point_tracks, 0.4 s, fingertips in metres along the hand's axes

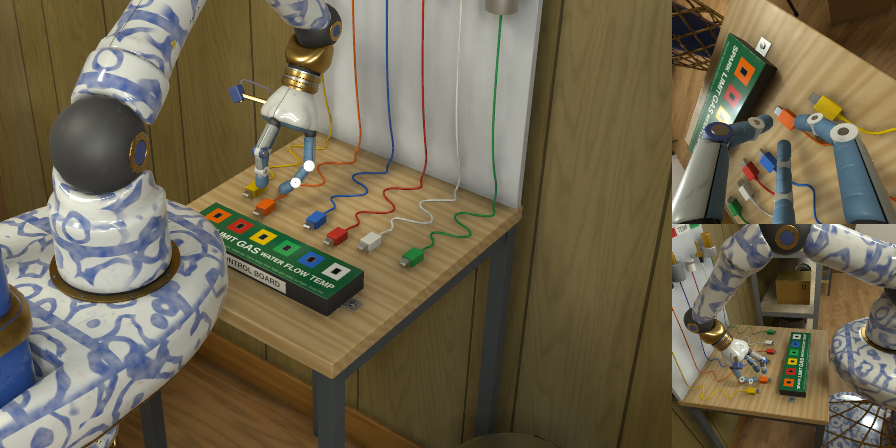R -103 -68 1759, -30 95 11, 48 4 88, 29, tips 0 -23 146, 19 11 147, -20 11 147. Camera 1717, 0 -83 -56
0: (292.0, 106.3, 1.746)
1: (261.2, 178.3, 1.738)
2: (277.7, 180.8, 1.781)
3 thumb: (0.000, -0.023, 0.146)
4 index: (0.019, 0.011, 0.147)
5 middle: (-0.020, 0.011, 0.147)

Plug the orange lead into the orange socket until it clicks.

0: (288.7, 122.5, 1.752)
1: (258.3, 194.4, 1.744)
2: (274.7, 196.5, 1.788)
4 index: (0.019, 0.012, 0.147)
5 middle: (-0.019, 0.012, 0.147)
